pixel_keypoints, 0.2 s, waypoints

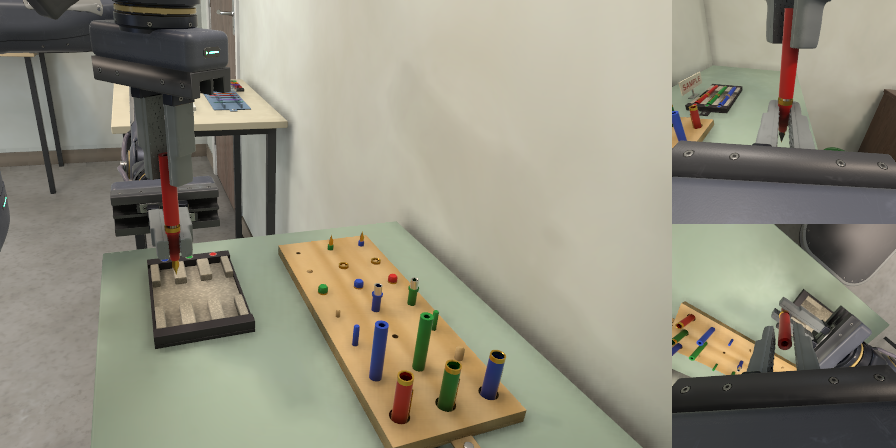R -152 -51 461, -7 90 43, -88 -26 41, 19. L -157 19 492, 35 42 -83, -93 10 -35, 10. Base. Camera 374, 6 -90 -43

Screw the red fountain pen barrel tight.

R322206502352421510314411494 L329458500327529503349526496 B500500500
